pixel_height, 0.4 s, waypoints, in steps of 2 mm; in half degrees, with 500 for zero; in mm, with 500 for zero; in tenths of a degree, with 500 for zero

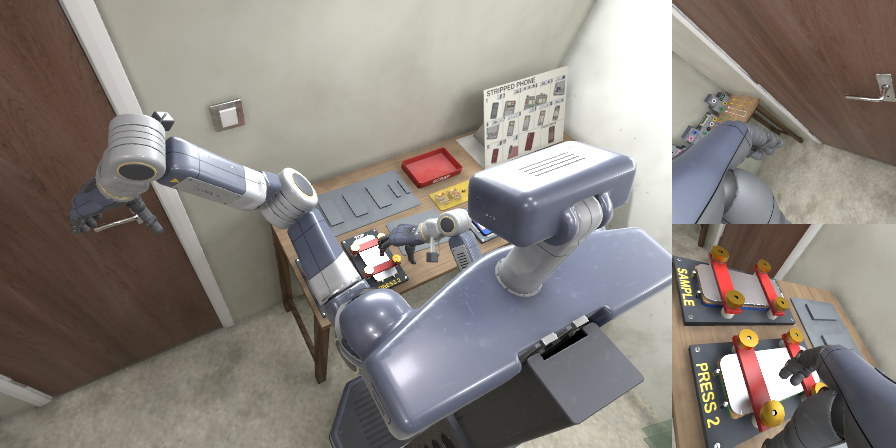R 228 992 628, 0 100 0, -94 0 35, 82, tips 15 -4 124, 24 93 126, 6 94 125, -10 40 66, -22 39 60. L -348 553 407, 0 100 0, 98 0 -18, 96, tips 15 12 123, 21 -106 124, 4 -106 125, -13 -107 122, -28 -104 102. Base. Camera 1919, 3 80 60, 100 -4 0

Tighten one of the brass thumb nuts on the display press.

R397255462500437500474t500512500i500483500m500481500r500500500l500500500 L125221683500500500500 B500500500
